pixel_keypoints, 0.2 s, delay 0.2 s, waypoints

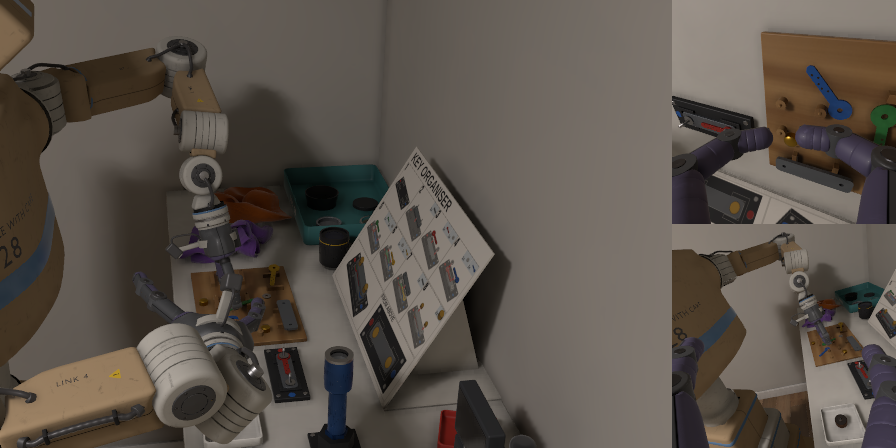R -163 85 1138, -24 -37 90, 91 23 34, 126, tips 0 -74 146, 0 74 147. L -171 145 1601, 23 96 14, -25 -8 96, 16, tips 0 17 130, 0 -16 130. Base. Camera 1716, 3 -90 -44

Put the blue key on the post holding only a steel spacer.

R377674500 L365519520376618515388618525t500499500i500500500 B500500500
